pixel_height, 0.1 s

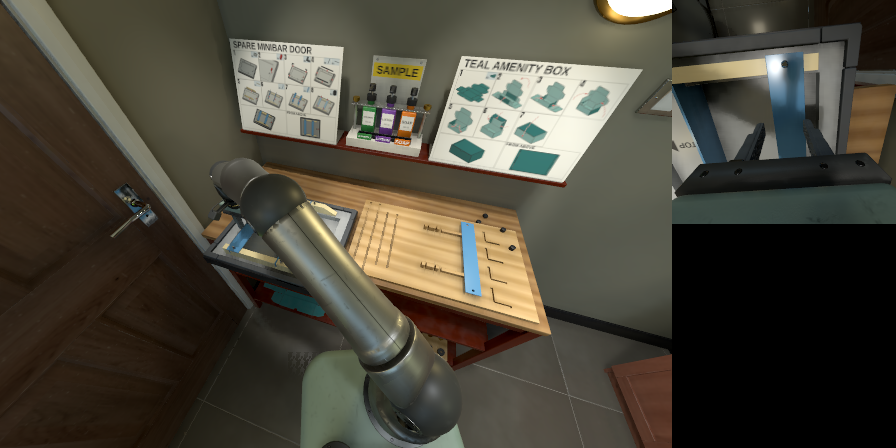R -307 602 509, -1 100 0, -95 0 32, 54. Base. Camera 697, 0 75 66, 100 0 0

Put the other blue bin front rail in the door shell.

R261226102500500500500 B500500500
